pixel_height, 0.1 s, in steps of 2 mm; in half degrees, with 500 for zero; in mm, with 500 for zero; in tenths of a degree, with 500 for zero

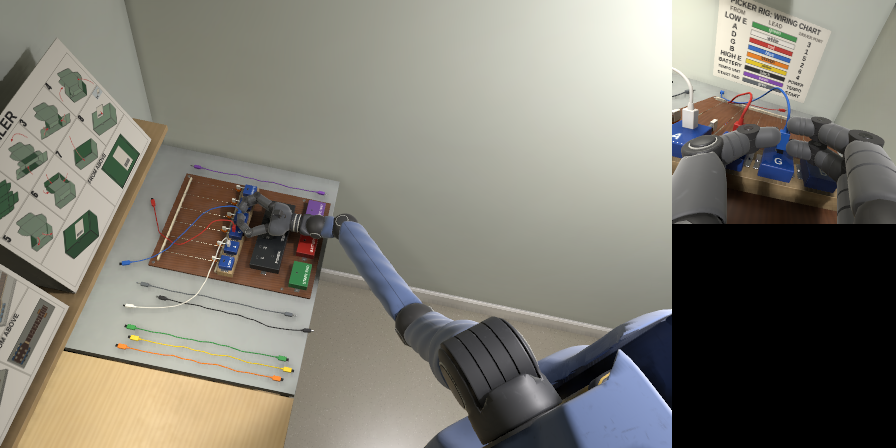R -142 1475 991, -98 7 18, 16 -24 96, 6, tips 0 -15 158, 15 13 159, -15 14 160. Base. Camera 1557, 10 83 55, 99 -12 0

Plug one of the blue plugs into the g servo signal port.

R238211041500500500494t500503498i500498499m500497498 B500500500
